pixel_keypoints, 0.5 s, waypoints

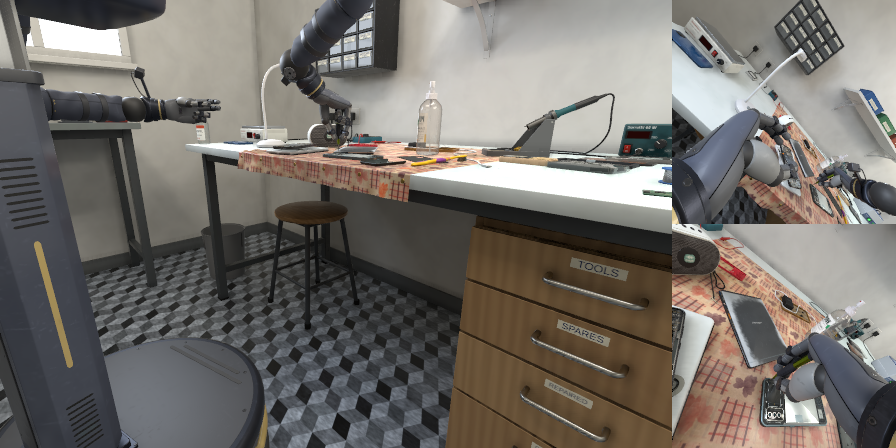R 5 -252 972, 14 92 38, 84 -31 44, 3, tips 15 37 124, 25 56 125, 6 54 124, -10 41 57, -22 41 52. L -383 -367 1047, 97 7 -23, -24 29 -93, 35, tips 15 -22 124, 24 -72 125, 6 -72 125, -10 -40 66, -22 -39 59. Base. Camera 856, 0 -96 -29

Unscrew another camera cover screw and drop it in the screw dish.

R498306496501374500503372500t501513495i497491497m500497499r499503498l500501499 L343322501371322506381322497t500500500i500500500m500500500r500500500l500500499 B500500500
